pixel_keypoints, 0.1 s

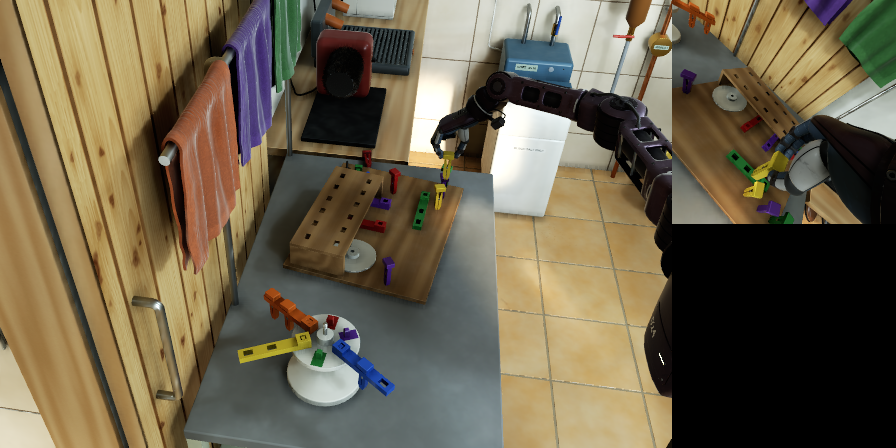R 263 -164 1564, -1 76 64, -99 -11 11, 21, tips 13 23 104, 20 56 105, 5 56 105, -9 36 47, -18 35 43. Base. Camera 1093, 2 -76 -65

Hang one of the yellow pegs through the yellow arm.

R617326500617395501605392500t501514496i499492498m500493498r500500500l500500500 B500501504
